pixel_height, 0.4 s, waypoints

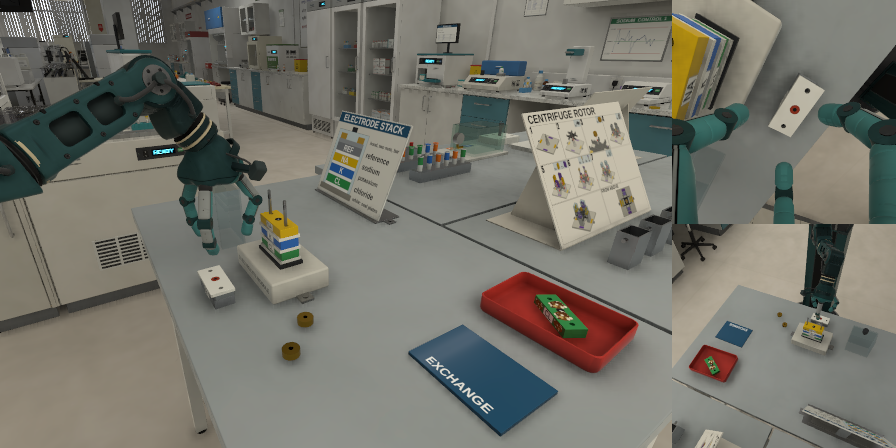R -191 273 575, 0 100 1, -85 0 -53, 70, tips 0 -44 153, 38 22 153, -37 21 152. Base. Camera 385, 0 41 91, 100 0 0

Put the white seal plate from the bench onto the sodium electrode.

R206261065500499500501t500499500i500500500m499500500 B500500500
